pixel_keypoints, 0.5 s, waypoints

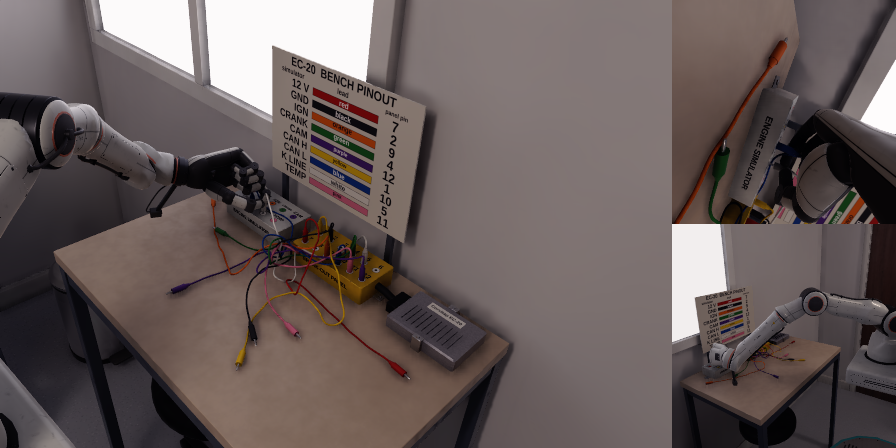R -162 -46 1294, 86 51 -8, 36 -49 79, 0, tips 20 55 155, 26 79 158, 9 64 89, -15 62 79, -32 60 72. Base. Camera 778, 6 -82 -57

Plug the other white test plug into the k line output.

R386435502427476502431470502t508527484i505474482m500500500r500500499l501500500 B500500500
